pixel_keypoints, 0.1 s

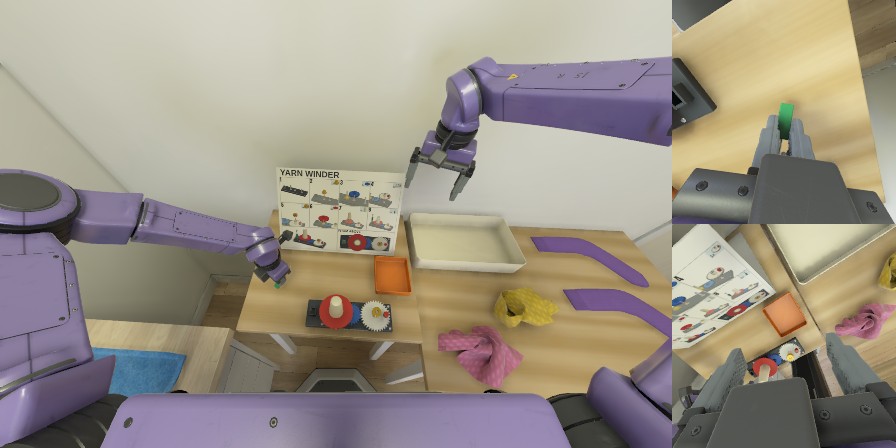R 224 -87 530, 0 62 79, 91 33 -26, 94. L -178 171 699, 1 59 80, -78 -50 38, 15. Base. Head 0 52. Camera 727, 0 -62 -79

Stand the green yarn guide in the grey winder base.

R613375499569434499618454499 L434578450453589464455597467 B500500500
